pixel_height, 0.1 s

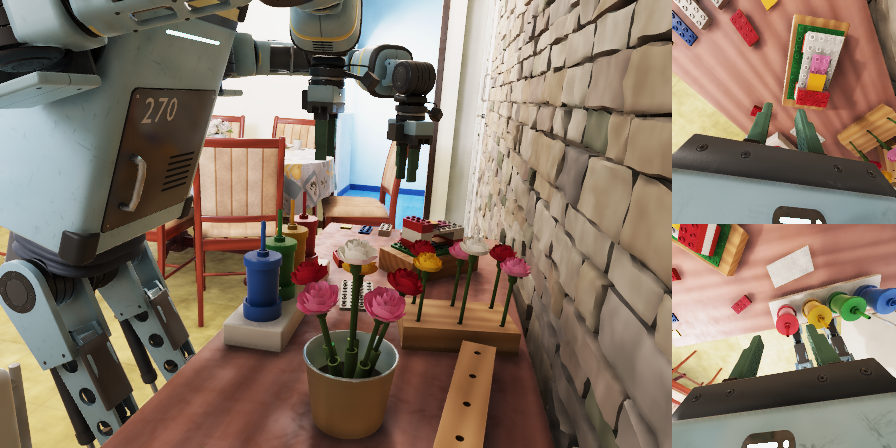R -15 111 922, 0 100 -1, -21 -1 -98, 60. L 163 171 1066, 0 100 1, 43 1 -90, 32. Base. Camera 381, 1 26 96, 100 -4 0

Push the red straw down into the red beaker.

done
